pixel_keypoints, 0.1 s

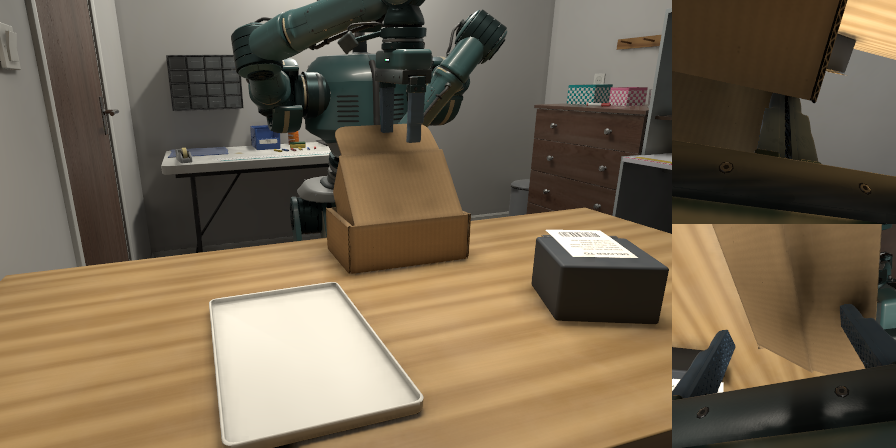R 103 -152 750, 1 94 34, -28 -32 91, 97. L 179 -59 839, 28 45 -85, 96 -10 27, 2. Base. Camera 288, -2 -96 -29

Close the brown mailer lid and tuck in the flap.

R562260520575385522545365523 L570416499602450499594451500 B500500500
